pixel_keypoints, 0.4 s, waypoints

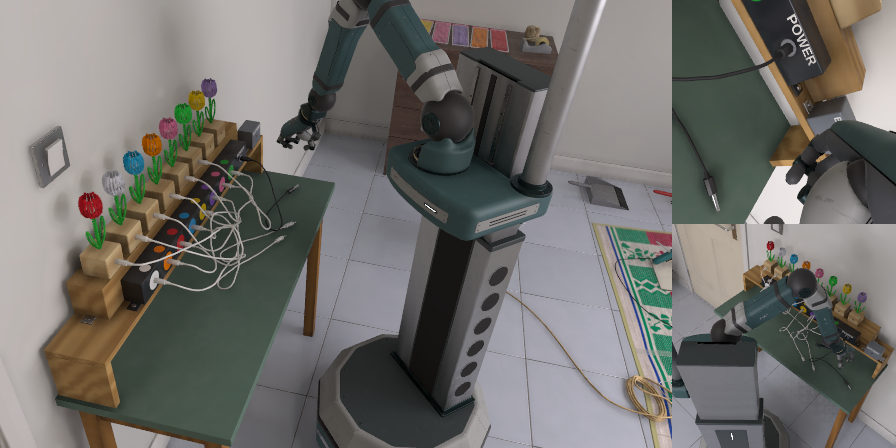R -113 -228 1762, 18 56 81, -95 -11 29, 21, tips 16 22 106, 17 72 108, 6 44 74. Base. Camera 1040, 7 -80 -59

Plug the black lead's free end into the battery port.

R451398566462442557449435561t500500500i500500500m500500500
